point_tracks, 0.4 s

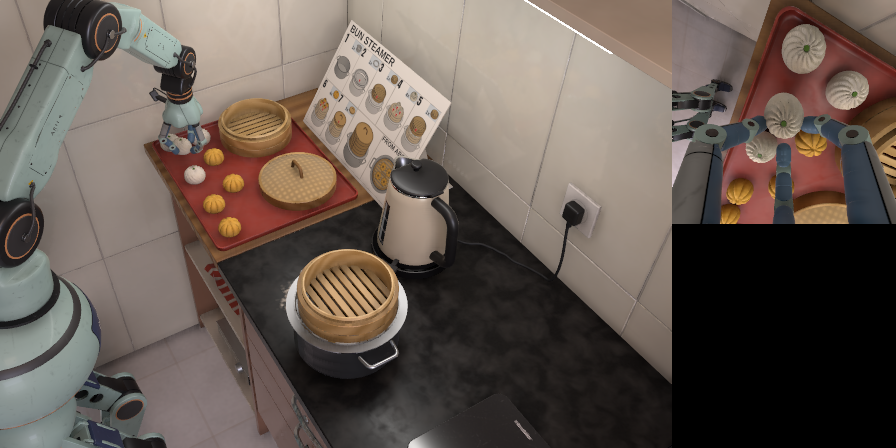R -368 -193 1761, -4 69 73, 90 -29 32, 35, tips 0 -29 146, 24 15 146, -17 9 143. Base. Camera 1159, 0 -71 -70
0: (180.8, 106.3, 1.674)
1: (175.8, 148.1, 1.752)
2: (197.5, 142.3, 1.770)
3: (0.000, -0.029, 0.146)
4: (0.024, 0.015, 0.146)
5: (-0.017, 0.009, 0.143)
base: (0.000, 0.000, 0.000)

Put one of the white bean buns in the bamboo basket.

0: (194.2, 105.2, 1.596)
1: (190.9, 148.9, 1.675)
2: (207.2, 144.3, 1.689)
3: (0.000, -0.022, 0.144)
4: (0.018, 0.006, 0.143)
5: (-0.017, 0.010, 0.143)
